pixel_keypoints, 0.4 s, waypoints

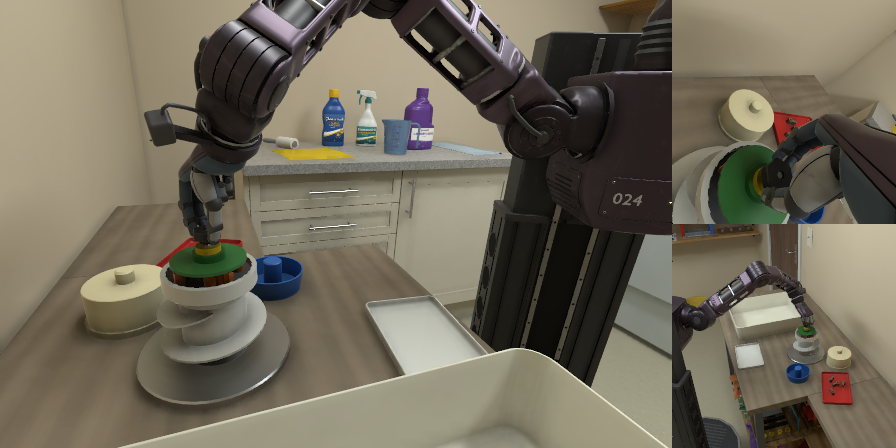R -159 7 428, -3 94 34, -68 -27 68, 26, tips 13 20 104, 21 57 105, 5 58 105, -8 36 47, -19 36 43. Base. Camera 1139, 4 -94 -34

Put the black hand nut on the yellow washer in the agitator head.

R359356494368514500371501492t503522494i498488496m500489496r500500500l500500500 B500500500
